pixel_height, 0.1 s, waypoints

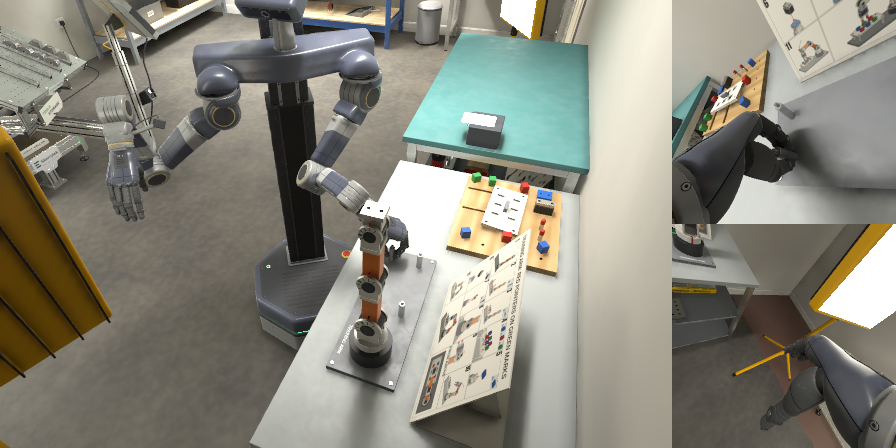R -534 714 899, 0 100 0, 18 0 -98, 96, tips 15 -12 123, 21 106 124, 4 106 125, -13 107 122, -28 104 102. L 130 929 896, -2 100 6, -100 -2 0, 8, tips 15 -35 125, 24 -57 125, 7 -59 126, -10 -43 56, -22 -42 51. Base. Camera 972, -2 67 74, 100 3 0

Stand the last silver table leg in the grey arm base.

R141200258500500500500 L391252044500500500492t500499500i500500501m500501500r500500500l501501502 B500500500
